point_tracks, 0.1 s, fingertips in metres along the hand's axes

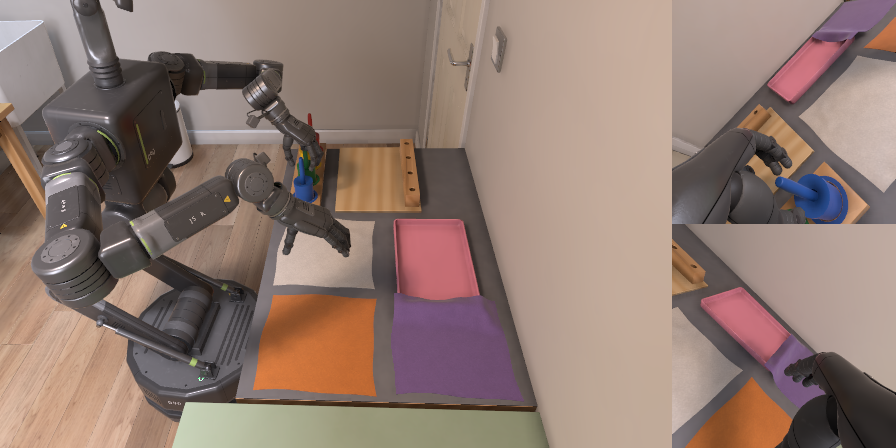R -43 47 967, 4 74 67, 99 -10 6, 96, tips 15 -12 123, 21 106 124, 4 106 125, -13 107 122, -28 104 102. L -95 -170 1317, 3 74 67, -96 -16 23, 44, tips 15 -17 125, 24 -77 126, 6 -76 125, -10 -40 66, -22 -39 59. Base. Camera 891, -4 -74 -67
0: (310.0, 200.8, 0.887)
1: (286.0, 248.9, 0.963)
2: (342.1, 242.9, 0.971)
3 thumb: (0.015, -0.012, 0.123)
4 index: (0.021, 0.106, 0.124)
5 middle: (0.004, 0.106, 0.125)
6 ring: (-0.013, 0.107, 0.122)
7 little: (-0.028, 0.104, 0.102)
10: (297.4, 124.7, 1.237)
11: (290.3, 160.9, 1.325)
12: (312.0, 164.0, 1.310)
13 thumb: (0.015, -0.017, 0.125)
14 index: (0.024, -0.077, 0.126)
15 middle: (0.006, -0.076, 0.125)
16 ring: (-0.010, -0.040, 0.066)
17 little: (-0.022, -0.039, 0.059)
base: (0.000, 0.000, 0.000)

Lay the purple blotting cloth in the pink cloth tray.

0: (310.0, 200.8, 0.887)
1: (286.0, 249.0, 0.963)
2: (342.1, 242.9, 0.971)
10: (297.2, 122.6, 1.233)
11: (290.1, 159.1, 1.321)
12: (311.8, 162.2, 1.306)
14 index: (0.024, -0.077, 0.125)
17 little: (-0.021, -0.039, 0.059)
